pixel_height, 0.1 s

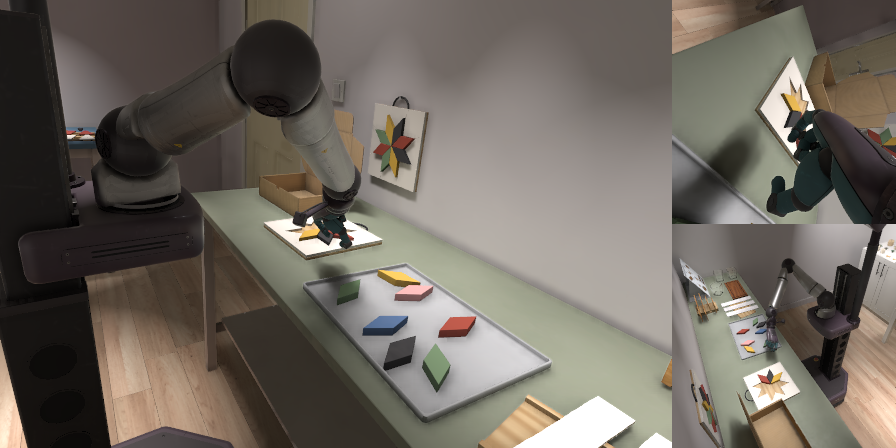R 31 384 903, 39 88 26, -56 0 83, 32, tips 15 15 108, 16 79 109, 6 44 74, -10 41 66, -22 39 59. Base. Camera 465, 3 35 94, 100 -8 0

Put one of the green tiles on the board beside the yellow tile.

R346256074500500500499t499500500i500500500m500500500r500500500l501500500
